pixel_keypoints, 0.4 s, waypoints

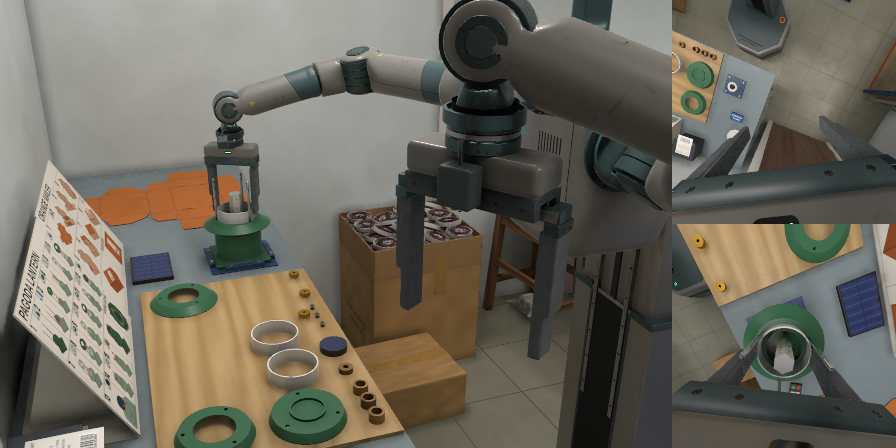R -257 -44 1787, 2 93 38, -98 -6 20, 94. L 128 88 658, 2 93 38, 75 24 -62, 128. Base. Camera 770, -2 -93 -38

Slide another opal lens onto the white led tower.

R396407500423476500377472501 L641459500706677500570602500 B500500500
